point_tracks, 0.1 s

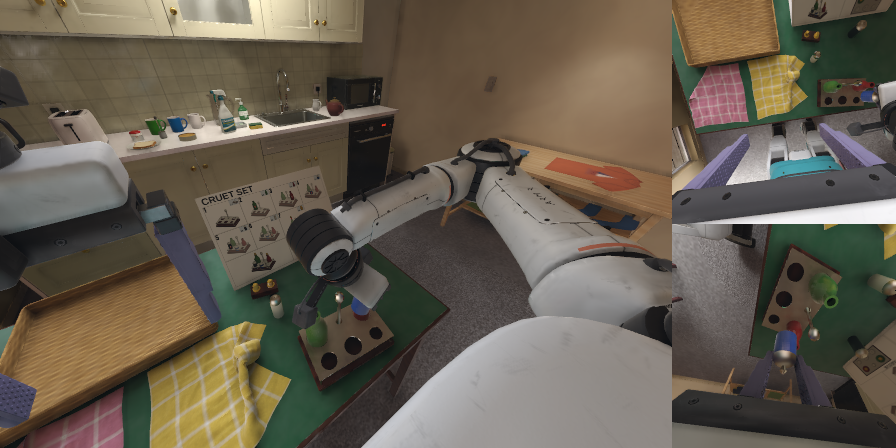R 64 141 474, 32 46 83, -72 -45 53, 40. L -187 110 200, 0 80 60, 81 -35 46, 128. Base. Head -35 37. Camera 606, 0 -80 -60
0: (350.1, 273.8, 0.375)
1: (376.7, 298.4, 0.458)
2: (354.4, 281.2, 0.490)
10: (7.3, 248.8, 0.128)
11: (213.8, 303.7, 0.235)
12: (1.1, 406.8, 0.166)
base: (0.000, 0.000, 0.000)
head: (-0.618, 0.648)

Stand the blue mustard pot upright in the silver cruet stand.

0: (339.2, 292.5, 0.360)
1: (371.7, 304.8, 0.449)
2: (351.1, 290.3, 0.475)
10: (6.3, 249.4, 0.128)
11: (213.6, 304.0, 0.234)
12: (0.8, 407.3, 0.166)
